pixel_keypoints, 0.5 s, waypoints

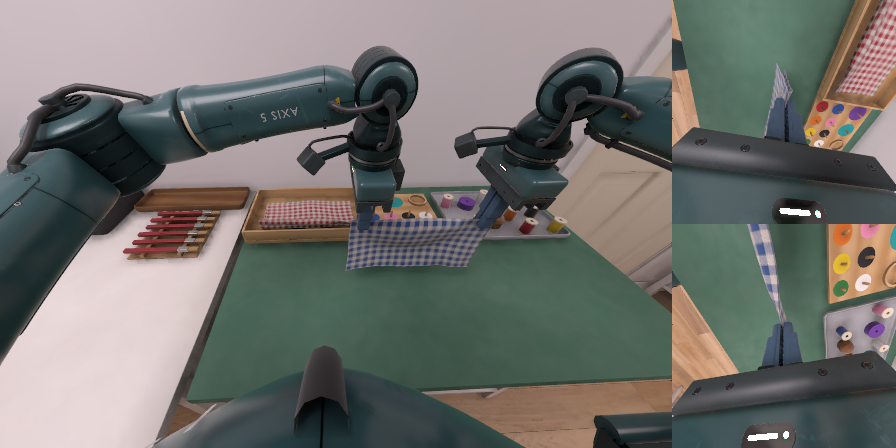R 263 -8 397, 0 69 73, -4 -73 69, 2. L 48 -5 392, 0 68 73, -4 -73 68, 2. Base. Camera 436, 0 -75 -66

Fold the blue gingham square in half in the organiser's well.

R650380531618472546614463533 L501381538499462544501478541
